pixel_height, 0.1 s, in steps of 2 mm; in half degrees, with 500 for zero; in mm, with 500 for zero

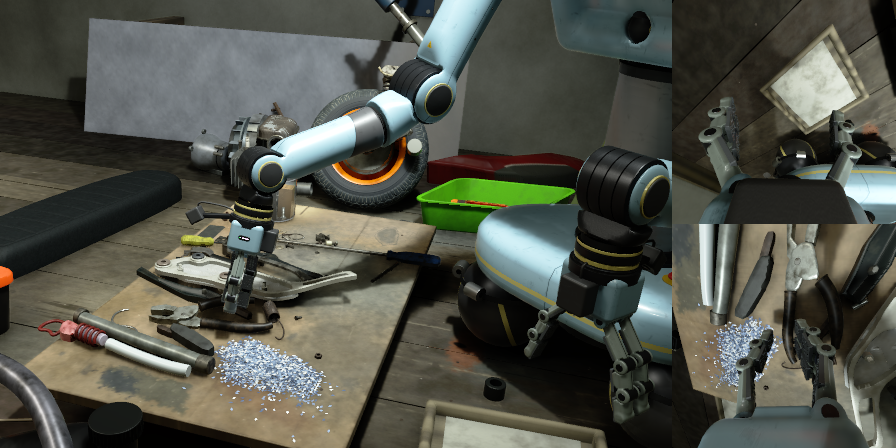R -141 547 991, -18 97 -18, 7 20 98, 29. L 289 422 623, 0 100 0, -55 0 83, 104. Camera 698, 2 37 93, 100 -6 0

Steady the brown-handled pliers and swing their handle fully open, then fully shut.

R220299078502508498500 L577383138
